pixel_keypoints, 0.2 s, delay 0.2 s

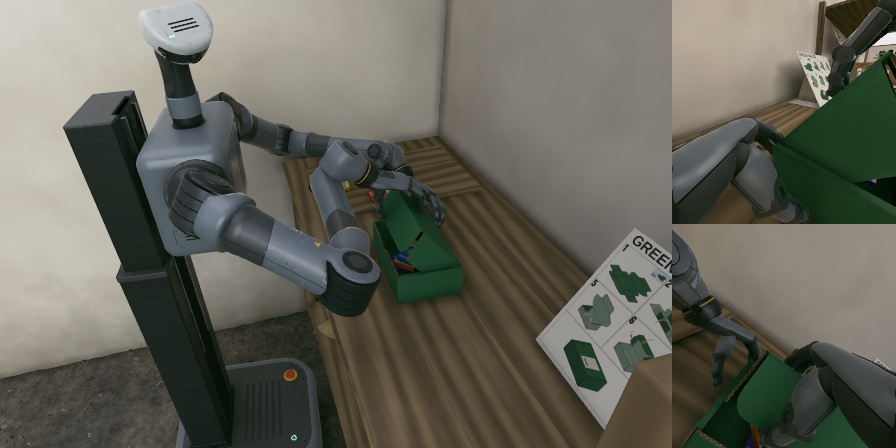R 159 -39 1149, 27 76 59, 95 -32 -1, 78, tips 17 -1 123, 28 94 125, 6 94 124, -17 94 121. L 231 -5 1275, -6 100 -6, -90 -3 43, 78, tips 16 1 123, 28 -94 125, 6 -94 124, -17 -94 121. Base. Camera 1613, -6 -82 -57

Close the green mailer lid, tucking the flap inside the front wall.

R563430519553497517587481518t500500500i500500500m500500500r500500500 L584432500567495499598496502t500499500i500500500r500499500 B500500500
